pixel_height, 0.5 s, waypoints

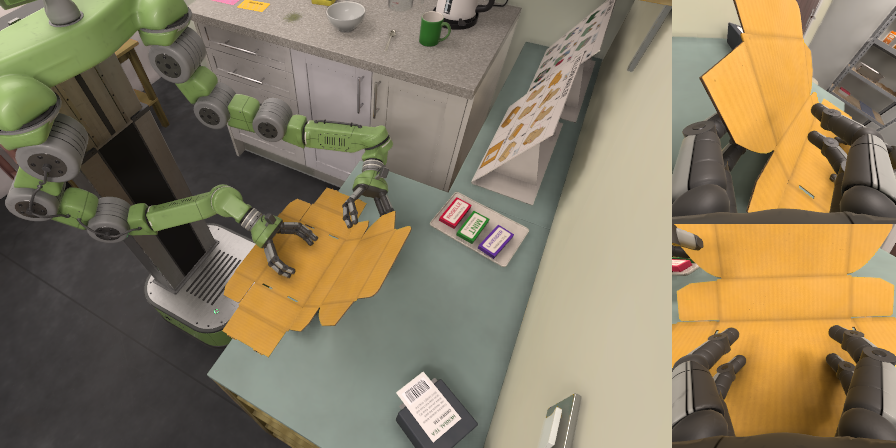R -133 946 588, 78 45 -43, -48 0 -88, 100, tips 18 -58 147, 18 58 146, -18 60 146, -18 -56 147. L 47 865 627, -15 29 -94, -92 -38 3, 64, tips 18 38 147, 18 -42 147, -18 -38 147, -18 38 146. Base. Camera 976, -3 81 59, 100 4 0

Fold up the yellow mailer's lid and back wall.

R299257017501501502501t500500500i500500501m500496501r500496500 L343213116486536449481t500500500i500510498m500500500r500500500 B500500500
